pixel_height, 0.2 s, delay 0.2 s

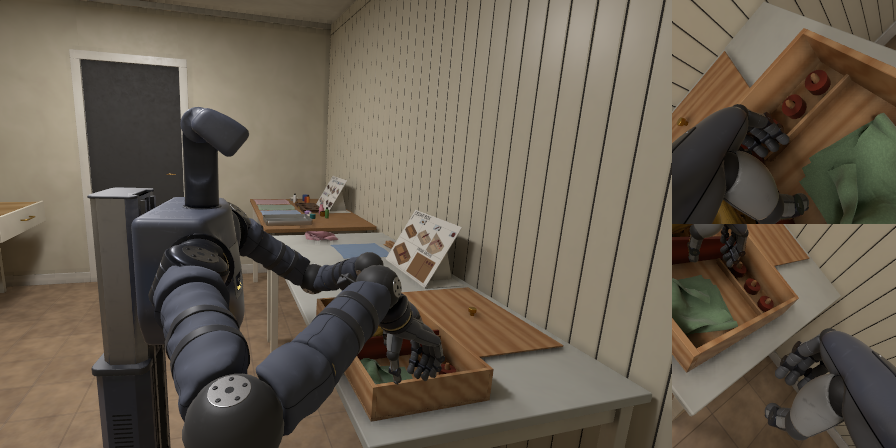R 147 422 673, 0 100 0, 79 0 62, 29, tips 15 25 124, 21 69 125, 5 69 125, -12 69 121, -28 71 109. L 190 510 955, -5 100 1, -99 -5 -8, 58, tips 15 -10 124, 21 -84 126, 4 -83 126, -12 -83 122, -28 -86 110. Base. Camera 605, 1 21 98, 100 -4 0

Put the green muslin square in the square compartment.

R405371182500500500499t500500500i500501500r499500500l500500500 L399342093502530502508t500504500i500497500m500496500r500496500l500496499 B500500500
